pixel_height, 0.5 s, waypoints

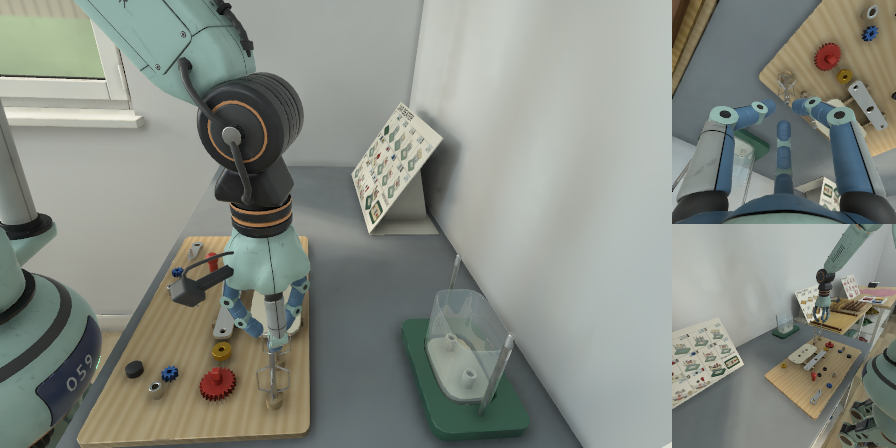R -65 330 315, 1 100 1, -33 0 94, 22, tips 0 -19 146, 17 10 146, -17 9 146. Base. Camera 492, 2 49 87, 100 -4 0

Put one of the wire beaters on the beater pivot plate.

R271352115499501500499t500500500i500500500m500500500 B500500500
